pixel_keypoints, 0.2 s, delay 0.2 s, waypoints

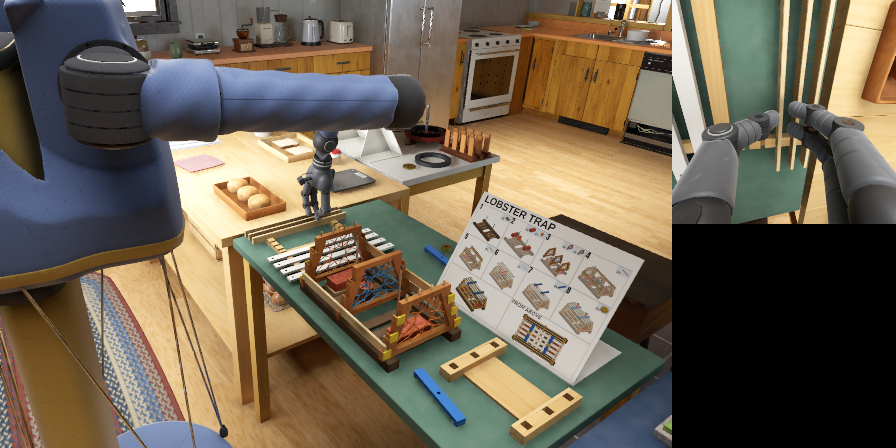R -67 -40 1693, -13 79 59, -54 -56 63, 9, tips 0 -17 177, 15 15 178, -15 15 178. Camera 1575, 1 -89 -45

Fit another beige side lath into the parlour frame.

R483442504482491502475482506t500500500i500500500m500500500
